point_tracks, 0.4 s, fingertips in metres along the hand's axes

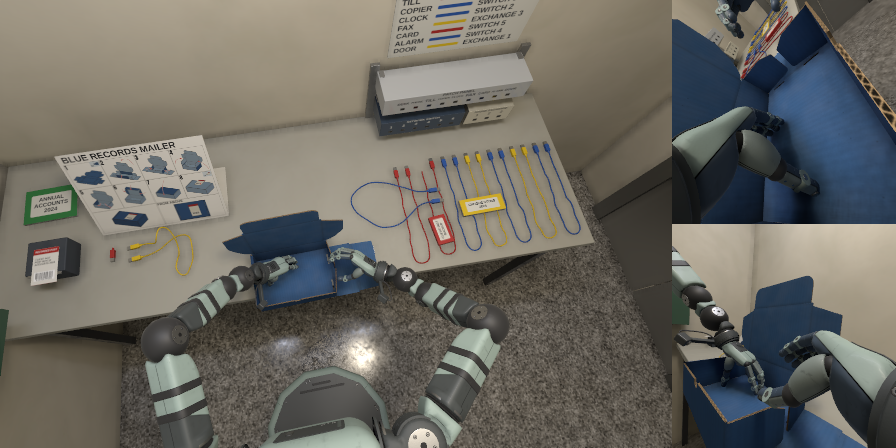R 1 133 1146, -87 31 38, -42 -88 -23, 52, tips 12 7 104, 17 71 105, 4 72 105, -10 72 102. L -169 162 1245, 3 33 94, -80 57 -18, 81, tips 13 11 103, 18 -89 104, 4 -89 105, -11 -90 103. Base. Camera 2084, 0 -35 -94
0: (372.4, 256.7, 1.100)
1: (340.5, 278.3, 1.154)
2: (330.4, 257.6, 1.137)
3 thumb: (0.012, 0.007, 0.104)
4 index: (0.017, 0.071, 0.105)
5 middle: (0.004, 0.072, 0.105)
6 ring: (-0.010, 0.072, 0.102)
10: (275.6, 265.0, 1.132)
11: (269.0, 283.1, 1.236)
12: (294.9, 264.4, 1.254)
13 thumb: (0.013, 0.011, 0.103)
14 index: (0.018, -0.089, 0.104)
15 middle: (0.004, -0.089, 0.105)
16 ring: (-0.011, -0.090, 0.103)
base: (0.000, 0.000, 0.000)

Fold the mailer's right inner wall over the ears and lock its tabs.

0: (377.6, 256.0, 1.075)
1: (351.8, 276.7, 1.156)
2: (337.7, 259.1, 1.134)
10: (275.8, 265.3, 1.138)
11: (268.9, 283.7, 1.241)
12: (294.7, 265.1, 1.260)
13 thumb: (0.013, 0.010, 0.104)
14 index: (0.018, -0.089, 0.105)
15 middle: (0.003, -0.091, 0.105)
16 ring: (-0.010, -0.090, 0.103)
